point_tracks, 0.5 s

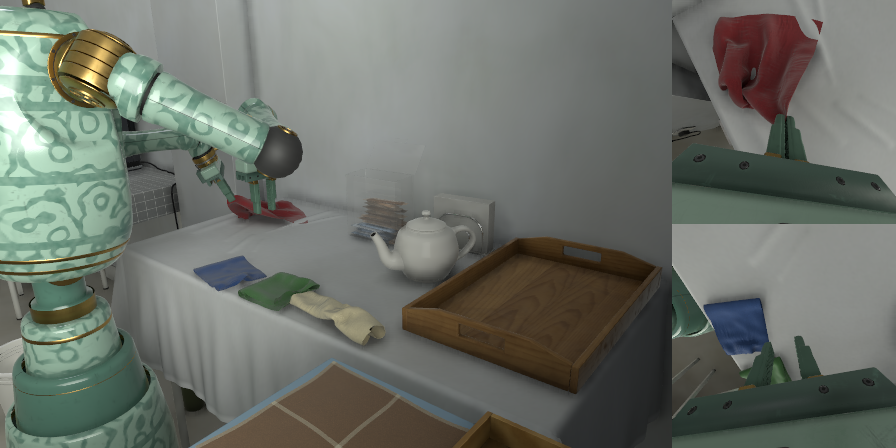R -171 -42 1288, 4 95 31, 76 -23 61, 30. L -309 -80 1581, 43 78 45, 16 43 -89, 2. Base. Camera 495, -5 -95 -31
0: (259.3, 156.0, 1.250)
1: (254.7, 207.9, 1.273)
2: (272.2, 203.4, 1.303)
10: (207.6, 161.6, 1.528)
11: (229.6, 197.1, 1.572)
12: (229.7, 194.3, 1.591)
base: (0.000, 0.000, 0.000)

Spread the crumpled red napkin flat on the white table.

0: (259.4, 156.0, 1.250)
1: (254.8, 207.9, 1.273)
2: (272.4, 203.4, 1.303)
10: (189.2, 161.2, 1.500)
11: (210.4, 198.4, 1.542)
12: (212.8, 194.9, 1.559)
